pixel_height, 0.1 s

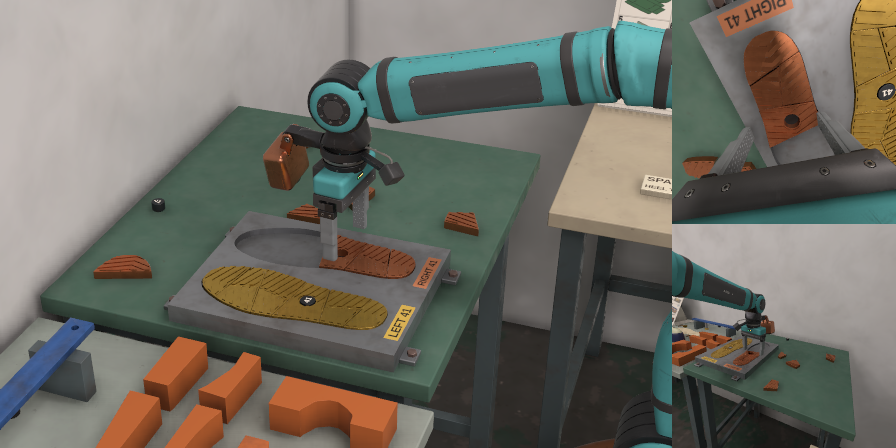R 6 875 1398, 0 100 0, -45 0 -89, 88. Camera 930, 0 52 85, 100 1 0

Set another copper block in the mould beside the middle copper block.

R339214066501537500473
